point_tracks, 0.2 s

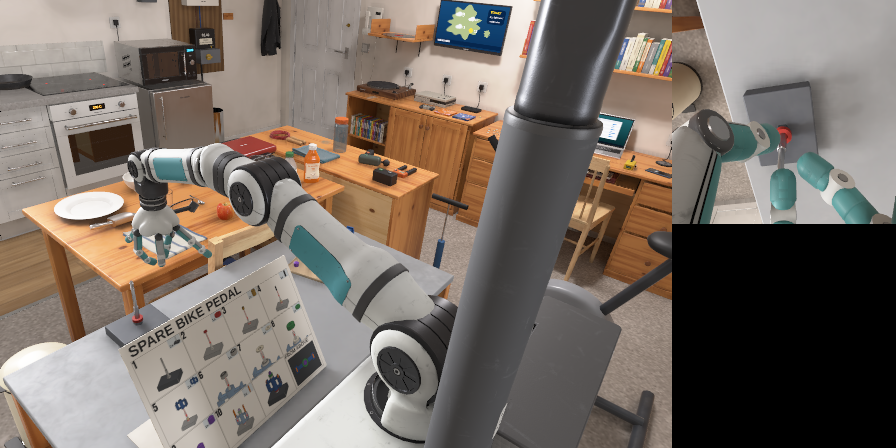R -441 85 1156, -8 86 50, -21 47 -86, 20, tips 0 -18 145, 111 -36 131, 10 14 146, -11 14 146, -109 -35 133. Base. Camera 1721, 7 -88 -47
0: (154.3, 215.2, 1.096)
1: (163.7, 252.6, 1.173)
2: (155.3, 261.1, 1.139)
3: (0.000, -0.018, 0.145)
4: (0.111, -0.036, 0.131)
5: (0.010, 0.014, 0.146)
6: (-0.011, 0.014, 0.146)
7: (-0.109, -0.035, 0.133)
base: (0.000, 0.000, 0.000)

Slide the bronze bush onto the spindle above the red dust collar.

0: (175.7, 209.0, 1.124)
1: (183.4, 245.5, 1.202)
2: (176.3, 254.7, 1.164)
3: (0.000, -0.020, 0.146)
4: (0.113, -0.037, 0.129)
5: (0.011, 0.016, 0.147)
6: (-0.012, 0.016, 0.147)
7: (-0.112, -0.036, 0.129)
